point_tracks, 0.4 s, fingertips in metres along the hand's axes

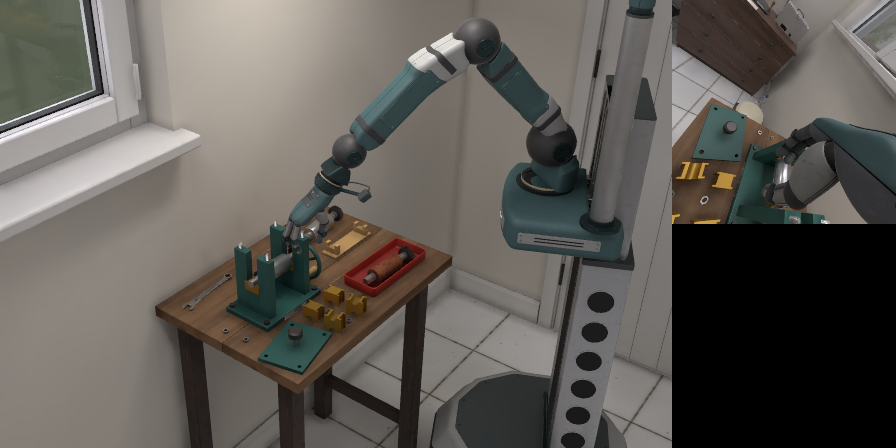R -63 42 1968, 0 76 65, -88 31 -36, 41, tips 15 19 124, 24 75 126, 6 75 125. Base. Camera 1266, 0 -85 -52
0: (306.0, 200.6, 1.890)
1: (319.1, 237.3, 1.979)
2: (295.1, 245.8, 1.957)
3 thumb: (0.015, 0.019, 0.124)
4 index: (0.024, 0.075, 0.126)
5 middle: (0.006, 0.075, 0.125)
base: (0.000, 0.000, 0.000)

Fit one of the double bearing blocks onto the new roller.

0: (326.2, 208.6, 1.871)
1: (326.5, 241.0, 1.972)
2: (305.8, 251.0, 1.938)
3 thumb: (0.016, 0.019, 0.124)
4 index: (0.023, 0.075, 0.126)
5 middle: (0.006, 0.075, 0.126)
